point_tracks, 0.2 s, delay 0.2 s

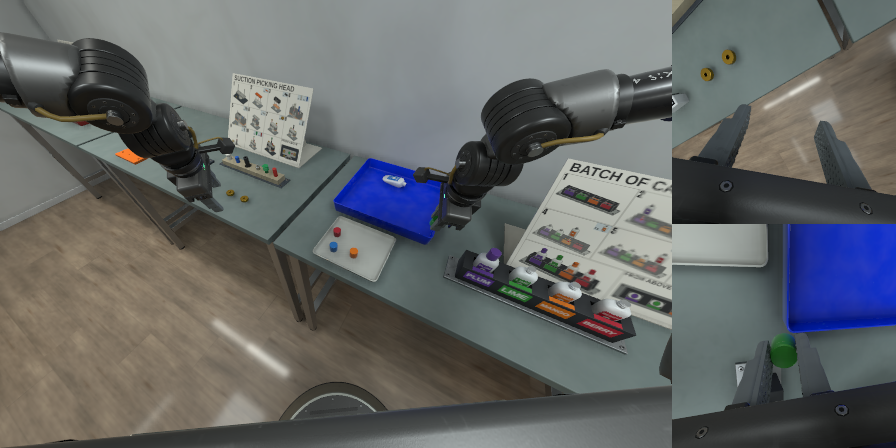R 249 -7 554, 1 44 90, 25 -87 42, 23. L -297 -71 555, -3 38 93, 27 89 -36, 62. Base. Camera 545, 0 -67 -74
0: (459.2, 193.1, 0.446)
1: (435.0, 227.7, 0.545)
2: (436.1, 212.7, 0.563)
10: (186.6, 164.2, 0.444)
11: (216.4, 208.6, 0.541)
12: (213.8, 180.6, 0.570)
base: (0.000, 0.000, 0.000)

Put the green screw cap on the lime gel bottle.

0: (528.6, 194.3, 0.408)
1: (492.7, 230.8, 0.506)
2: (487.9, 223.3, 0.516)
10: (186.8, 164.2, 0.444)
11: (216.5, 208.7, 0.540)
12: (213.9, 180.6, 0.570)
